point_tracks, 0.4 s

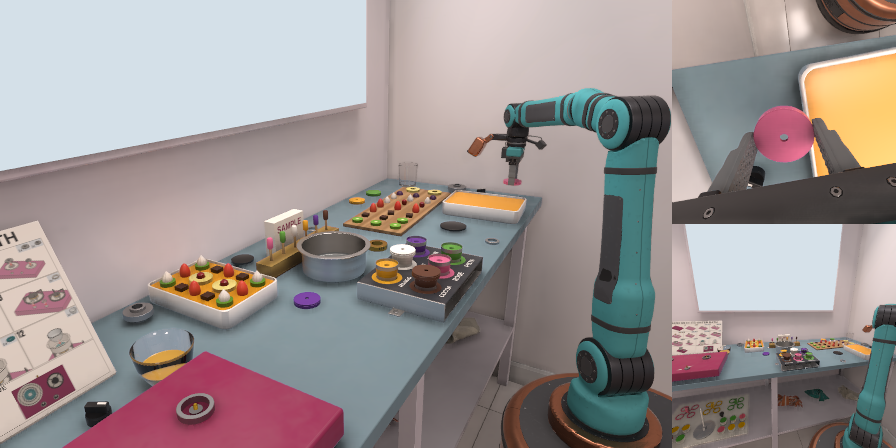R 631 -159 1681, 3 94 34, -45 31 -83, 60. Base. Camera 524, -2 -94 -33
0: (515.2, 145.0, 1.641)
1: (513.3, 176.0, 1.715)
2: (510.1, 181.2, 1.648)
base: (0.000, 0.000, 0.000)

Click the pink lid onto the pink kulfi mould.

0: (508.6, 146.1, 1.538)
1: (505.2, 179.3, 1.609)
2: (504.2, 184.4, 1.547)
